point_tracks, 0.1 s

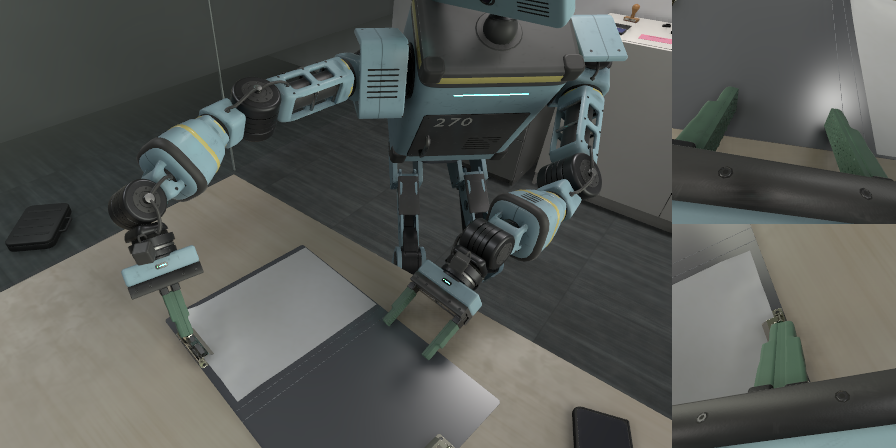R -241 166 734, 33 94 6, -85 33 -41, 0. L 123 186 778, -67 73 -12, -64 -48 60, 80. Camera 645, 0 -78 -62
0: (156.7, 256.7, 0.728)
1: (189.6, 324.7, 0.738)
2: (177.2, 329.9, 0.730)
10: (453.5, 280.3, 0.793)
11: (387.2, 315.6, 0.809)
12: (430.7, 352.8, 0.748)

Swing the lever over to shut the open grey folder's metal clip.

0: (162.4, 267.9, 0.728)
1: (195.2, 335.8, 0.739)
2: (182.9, 341.2, 0.730)
10: (453.5, 282.1, 0.794)
11: (387.6, 317.6, 0.811)
12: (431.1, 354.9, 0.751)
